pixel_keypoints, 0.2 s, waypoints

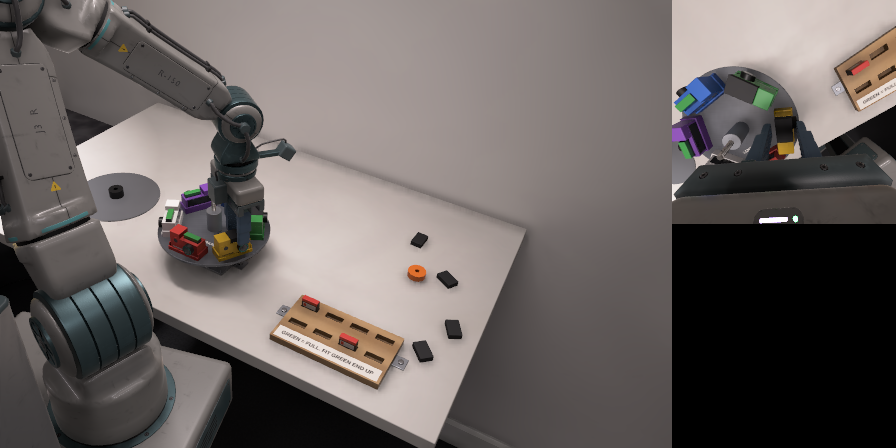R -171 11 1031, -9 79 61, 53 55 -64, 35. Camera 759, 8 -79 -61

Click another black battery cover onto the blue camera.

R401412493396487493410513493
